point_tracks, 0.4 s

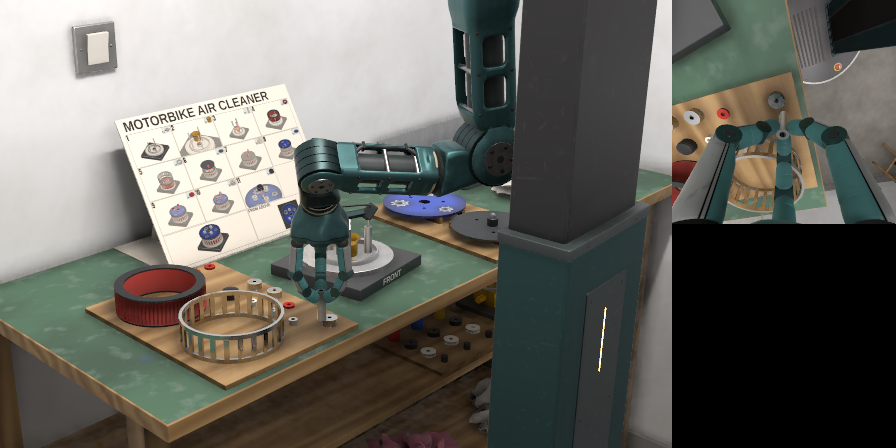R -24 108 1585, 0 93 36, 0 36 -93, 9, tips 0 -15 152, 11 6 152, -10 6 152. Base. Camera 1541, 0 -93 -36
0: (318.8, 220.2, 1.542)
1: (319.7, 287.3, 1.599)
2: (319.5, 295.1, 1.572)
3: (0.000, -0.015, 0.152)
4: (0.011, 0.006, 0.152)
5: (-0.010, 0.006, 0.152)
base: (0.000, 0.000, 0.000)

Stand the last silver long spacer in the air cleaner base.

0: (315.5, 177.2, 1.588)
1: (317.0, 245.1, 1.640)
2: (315.6, 249.7, 1.622)
3: (0.000, -0.007, 0.148)
4: (0.001, 0.000, 0.147)
5: (0.001, -0.001, 0.145)
